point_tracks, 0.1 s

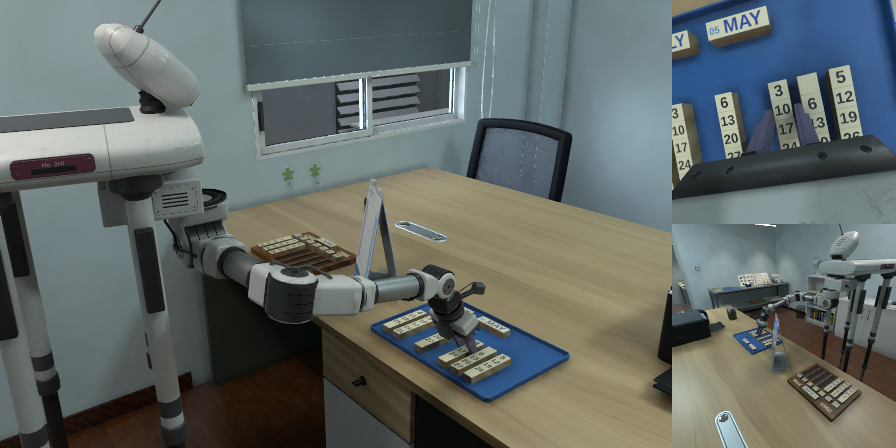R 309 288 1478, 41 73 55, 59 26 -77, 29. Base. Camera 1558, -3 -94 -34
0: (450.1, 311.8, 1.412)
1: (457.9, 340.5, 1.497)
2: (473.3, 348.9, 1.459)
base: (0.000, 0.000, 0.000)

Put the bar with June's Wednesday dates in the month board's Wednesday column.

0: (450.0, 313.1, 1.413)
1: (457.8, 341.7, 1.498)
2: (473.2, 350.2, 1.460)
